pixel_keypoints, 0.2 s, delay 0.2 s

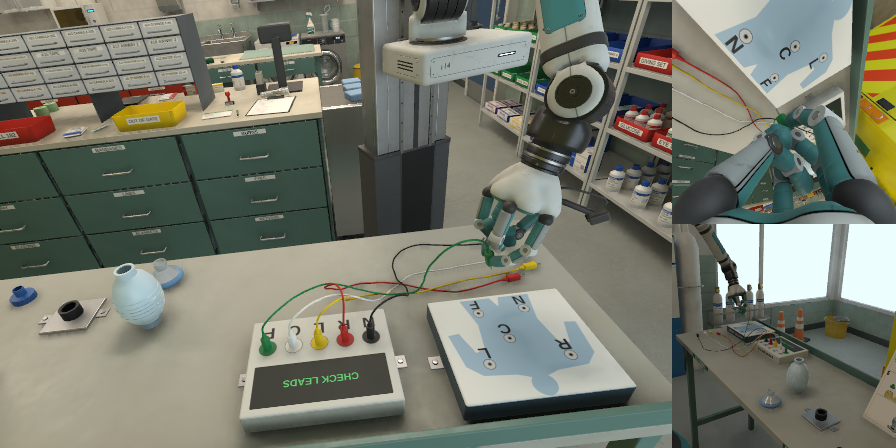R 248 49 586, -30 87 40, -94 -19 -30, 23, tips 0 32 90, 14 -1 144, -3 -11 125, 8 -13 107, -9 0 142. Base. Camera 1381, -10 -83 -54

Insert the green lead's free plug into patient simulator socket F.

R699515565659605550638589545t500496510i485502490m492496490r505496486l515501490
